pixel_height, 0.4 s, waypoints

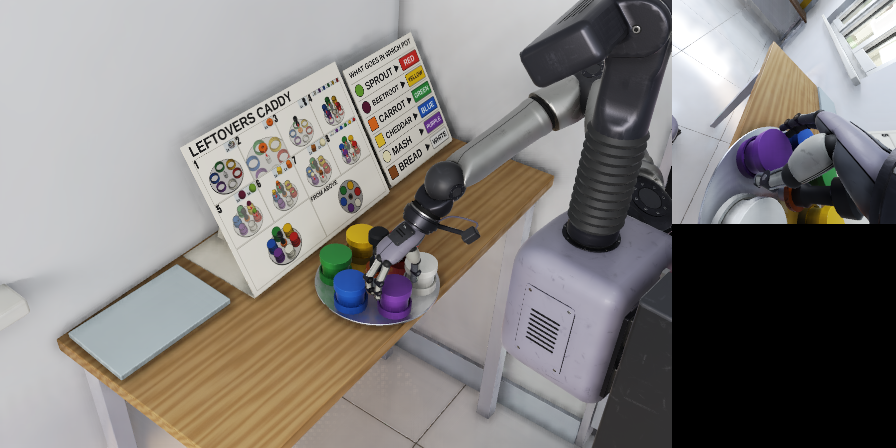R 98 888 974, 0 100 0, -88 0 -47, 65, tips 13 1 104, 21 79 106, 5 78 105, -8 36 48. Base. Camera 950, 0 61 79, 100 0 0

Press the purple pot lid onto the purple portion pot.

R396252134500500500516t500492499i499507500m500508500r500498507 B500499500
